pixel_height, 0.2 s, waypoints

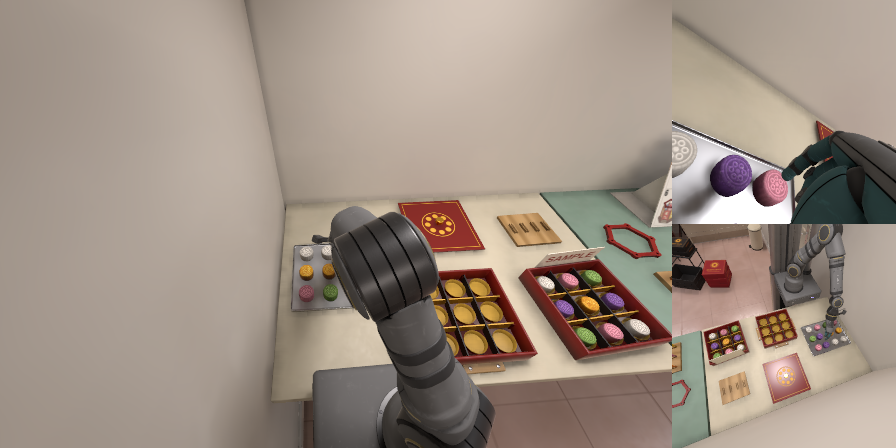R 53 633 479, 1 100 0, 41 -1 91, 40, tips 13 3 105, 13 75 105, 5 36 63. Base. Head -5 48. Camera 732, 0 74 68, 100 0 0

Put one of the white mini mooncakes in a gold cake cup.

R339244088500476501501t500500500i500500500m500500500 E499500
